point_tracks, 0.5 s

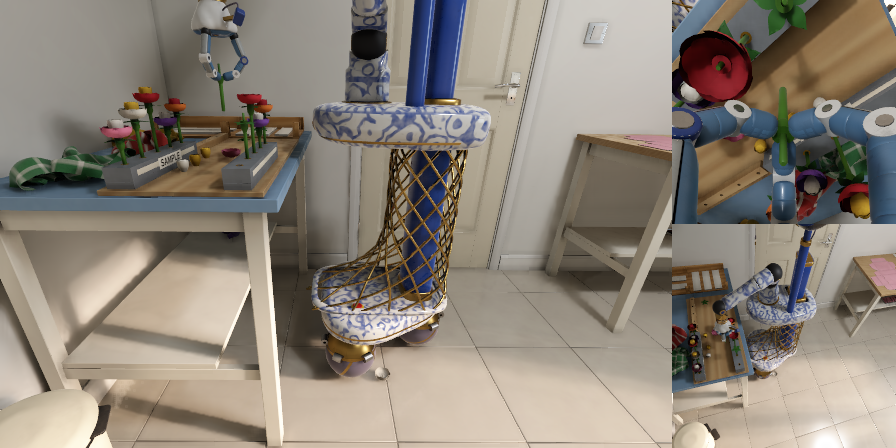R -260 -321 737, -2 92 39, -94 12 -33, 11, tips 0 -14 132, 11 6 132, -12 7 132. Base. Camera 1015, 1 -92 -39
0: (212.6, 17.5, 0.691)
1: (226.4, 79.9, 0.742)
2: (212.0, 79.5, 0.732)
3: (0.000, -0.014, 0.132)
4: (0.011, 0.006, 0.132)
5: (-0.012, 0.007, 0.132)
base: (0.000, 0.000, 0.000)

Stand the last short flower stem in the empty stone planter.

0: (221.0, 7.9, 0.597)
1: (233.4, 80.0, 0.646)
2: (222.7, 79.8, 0.639)
3: (0.000, -0.010, 0.129)
4: (0.005, 0.003, 0.128)
5: (-0.005, 0.003, 0.127)
